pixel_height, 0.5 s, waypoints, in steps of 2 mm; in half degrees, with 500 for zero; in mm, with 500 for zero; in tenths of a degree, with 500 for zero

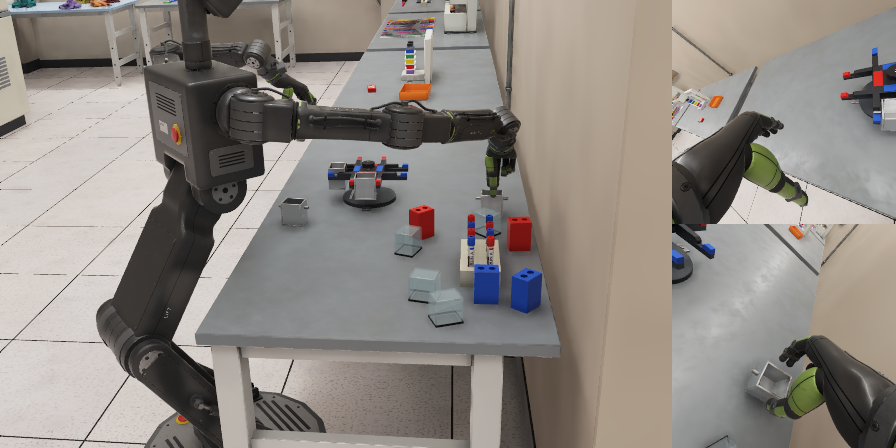R 371 680 1846, -1 100 0, 18 0 98, 60, tips 15 9 125, 24 84 126, 6 84 126, -10 40 66, -22 39 60. L -141 558 2185, 0 100 0, -84 0 -54, 96, tips 15 12 123, 21 -106 124, 4 -106 125, -13 -107 122, -28 -104 102. Base. Camera 1606, -2 38 92, 100 5 0

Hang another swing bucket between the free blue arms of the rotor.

R492193454500500500484t500507500i500491500m500490500r500500501l500500500 L297116524 B500500500
